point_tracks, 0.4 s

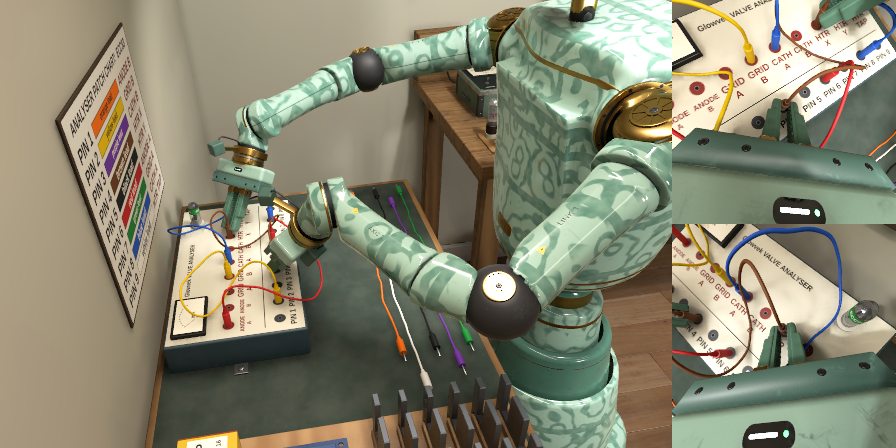R -207 0 1108, -26 97 1, -88 -24 42, 10. L -103 67 1002, -45 46 77, 59 -49 64, 10. Base. Camera 699, -6 -82 -56
0: (245.9, 164.3, 1.108)
1: (236.2, 224.8, 1.102)
2: (224.0, 221.1, 1.115)
10: (304.6, 230.7, 0.910)
11: (282.6, 256.1, 1.012)
12: (271.5, 265.2, 0.992)
base: (0.000, 0.000, 0.000)

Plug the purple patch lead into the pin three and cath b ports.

0: (246.8, 162.7, 1.107)
1: (240.2, 224.1, 1.098)
2: (221.9, 218.6, 1.117)
10: (305.3, 229.5, 0.908)
11: (285.9, 252.9, 1.014)
12: (269.3, 266.5, 0.985)
